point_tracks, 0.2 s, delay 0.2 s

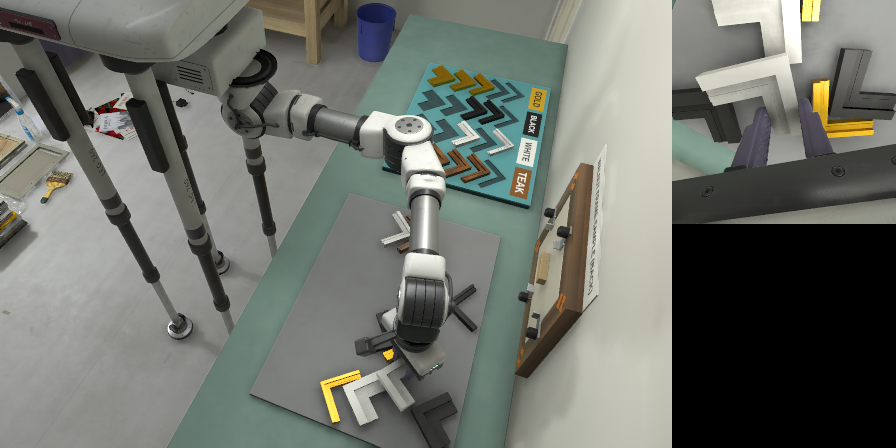R 124 250 865, 0 62 79, -52 -67 53, 28. Base. Camera 896, 0 -62 -79
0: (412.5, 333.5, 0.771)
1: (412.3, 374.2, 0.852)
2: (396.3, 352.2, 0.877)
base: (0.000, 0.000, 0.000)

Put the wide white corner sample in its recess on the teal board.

0: (419.0, 295.5, 0.810)
1: (418.5, 333.4, 0.897)
2: (401.8, 321.4, 0.912)
